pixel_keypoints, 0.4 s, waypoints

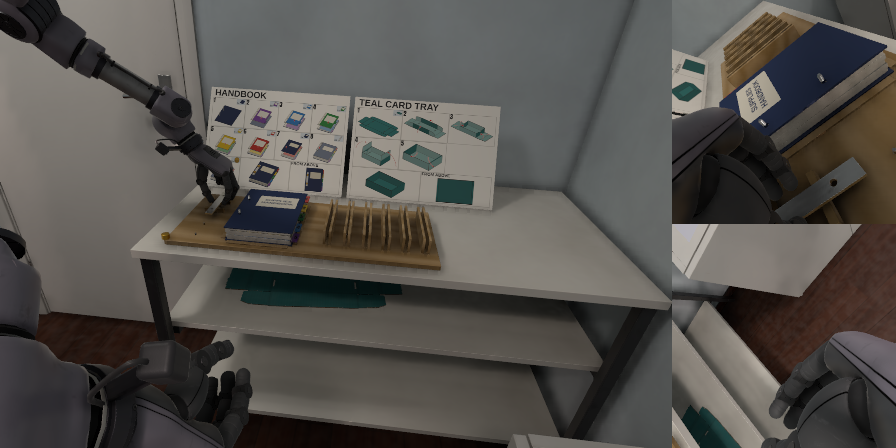R -103 138 378, 14 -26 96, 29 94 21, 16, tips 15 31 124, 22 62 125, 5 62 125, -12 63 122, -31 63 109. L -308 -66 1028, -5 88 48, -99 -9 6, 22, tips 15 -29 123, 22 -66 125, 5 -67 125, -11 -40 65, -27 -38 59. Base. Camera 491, 5 -88 -48

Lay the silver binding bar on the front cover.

R322866501385685499400739502t500500500i500501500m500500501r500500500l500500500 L378398503373463503392465503t500503501i500498500m500499500r500500502l500500501 B500500500
